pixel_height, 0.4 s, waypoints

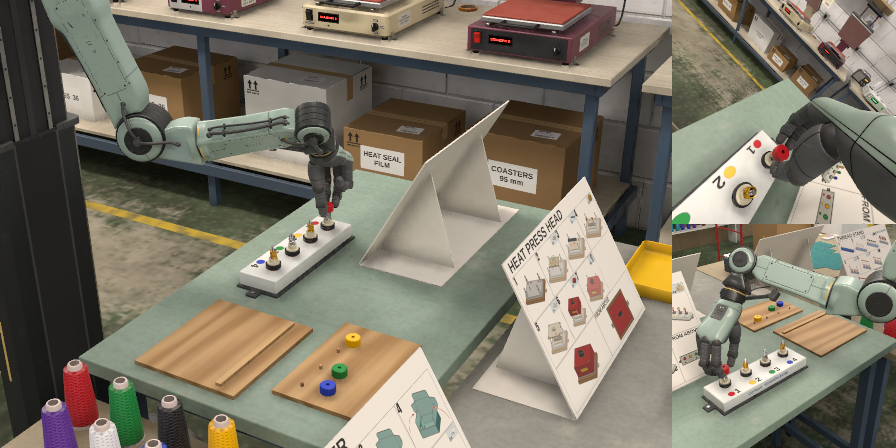R -35 891 1947, 1 100 0, 30 0 95, 31, tips 20 31 149, 31 81 150, 8 81 150, -13 48 79. Base. Camera 988, -1 43 90, 100 2 0

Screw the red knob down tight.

R327203097500418501500t500500500i500500500m500500500r500500500 B500500500
